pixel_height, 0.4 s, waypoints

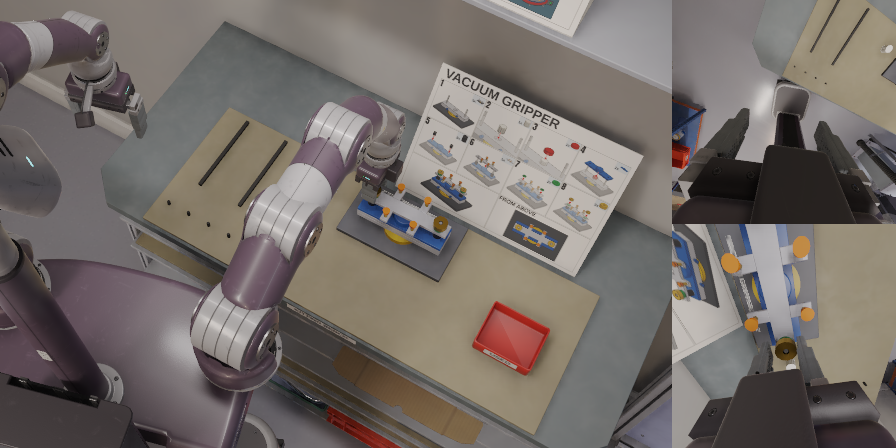R 123 1512 882, 0 100 -1, -50 -1 -87, 36. L -348 1257 858, 0 100 0, 97 0 -25, 94. Base. Camera 1627, 3 88 47, 100 -3 0

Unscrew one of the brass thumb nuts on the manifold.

R374187115501519499484 L111121370 B500500500
